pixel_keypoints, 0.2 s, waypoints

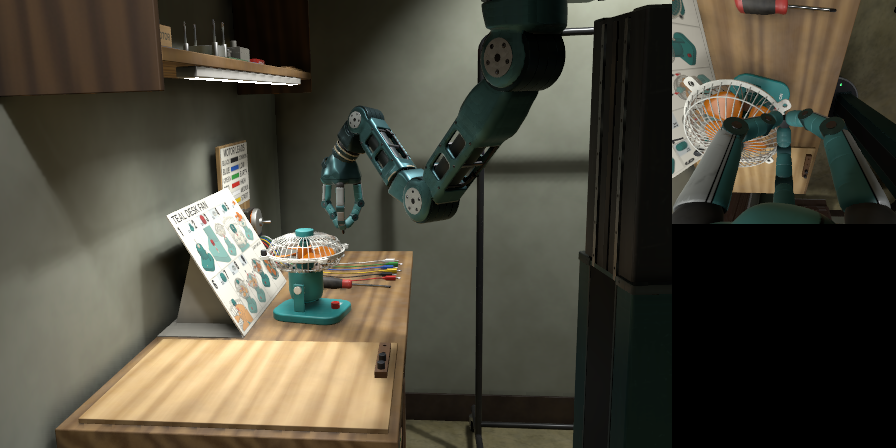R 16 -4 1549, 3 98 19, 82 8 -57, 8, tips 0 -11 152, 10 6 152, -13 7 152. Base. Camera 495, -3 -98 -19

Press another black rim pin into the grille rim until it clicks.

R505429503500503504513506501t499525484i470485477m531480475 B500500500
